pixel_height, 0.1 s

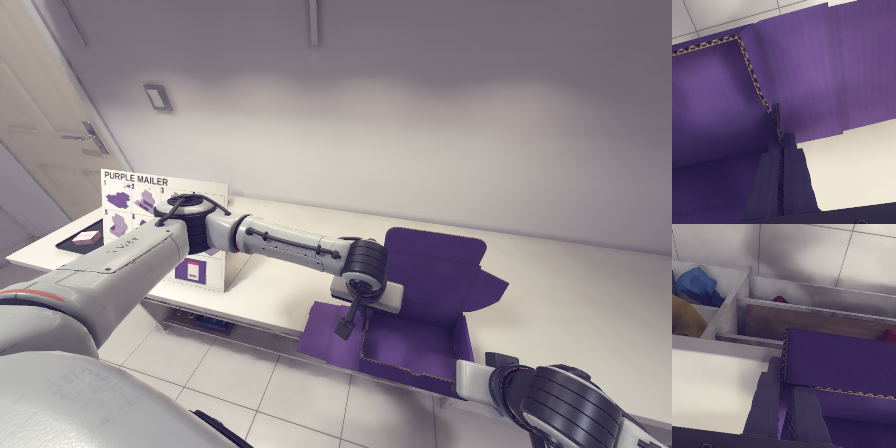R 261 522 173, 11 90 42, -97 0 25, 8. L 73 504 301, 11 95 27, -94 1 34, 2. Base. Head 26 38. Camera 551, 0 62 79, 100 0 0

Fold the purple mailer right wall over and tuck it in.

R465374029499500502497 L367314039509492499498 B500500500
